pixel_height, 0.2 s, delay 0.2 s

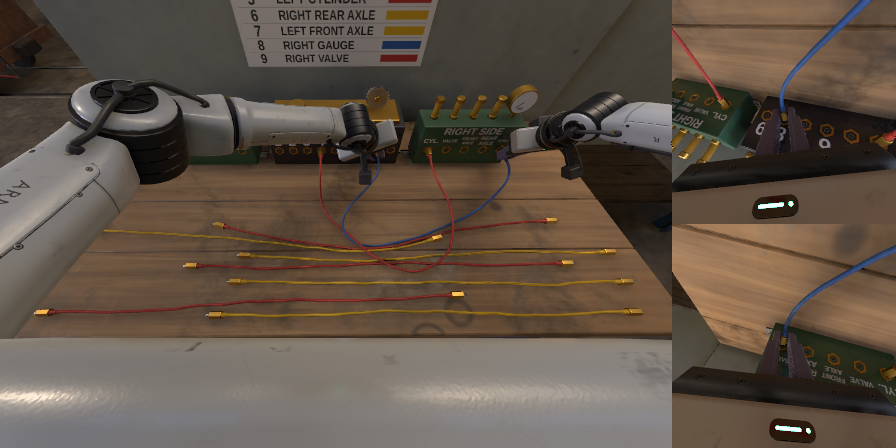R 472 453 520, 13 81 57, -99 17 -1, 14. L 114 454 520, 33 75 58, -91 41 -1, 14. Base. Head 0 57. Camera 518, 0 84 54, 100 0 0

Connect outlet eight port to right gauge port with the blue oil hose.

R504150066500500499486 L376151065500499500486 E500500
